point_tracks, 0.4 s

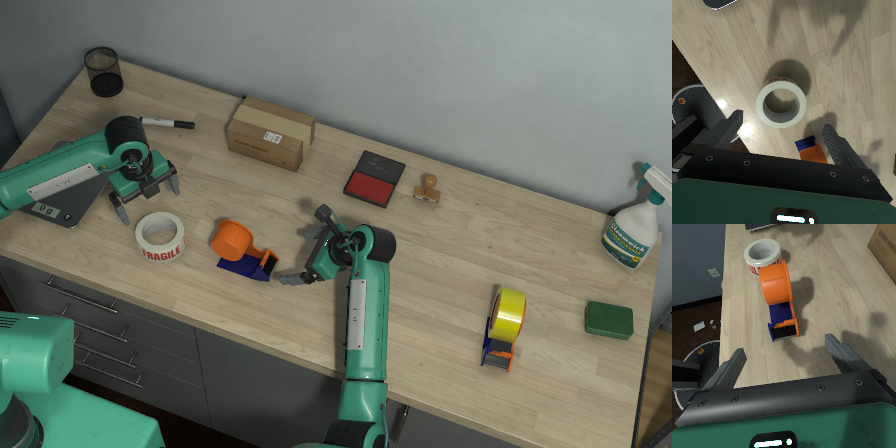R -80 69 1629, -71 14 69, 39 -74 55, 110. L -386 -42 1639, 1 54 84, 78 -53 33, 110. Camera 1475, 6 -58 -81
0: (337.6, 249.4, 1.547)
1: (282.7, 280.7, 1.593)
2: (308.8, 232.8, 1.665)
10: (136.6, 168.0, 1.538)
11: (175.8, 186.6, 1.661)
12: (122.1, 219.2, 1.618)

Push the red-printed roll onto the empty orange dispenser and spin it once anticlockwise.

0: (326.9, 248.0, 1.579)
1: (275.2, 282.1, 1.624)
2: (298.3, 234.0, 1.697)
10: (145.4, 178.0, 1.586)
11: (180.9, 201.0, 1.706)
12: (124.4, 225.1, 1.661)
